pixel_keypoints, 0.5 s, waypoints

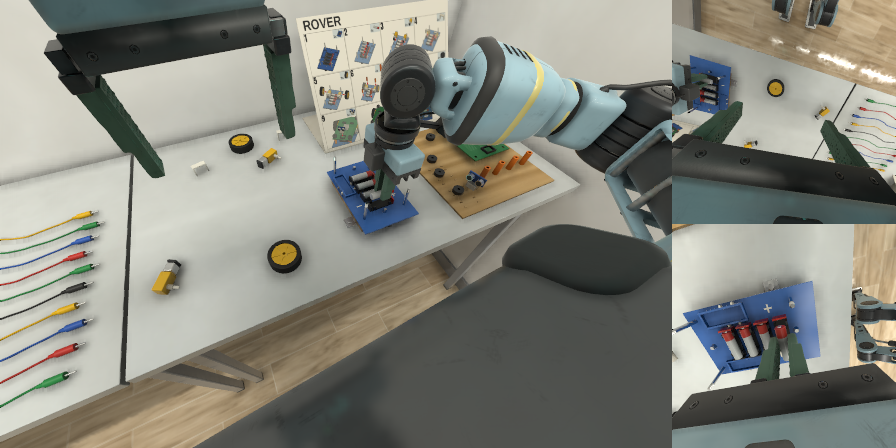R 95 -68 507, 0 59 81, 41 74 -54, 13. L -102 -76 228, 0 59 81, -89 37 -27, 110. Base. Camera 1198, 0 -59 -81

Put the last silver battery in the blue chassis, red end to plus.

R557375507543445499548455513 L304109499
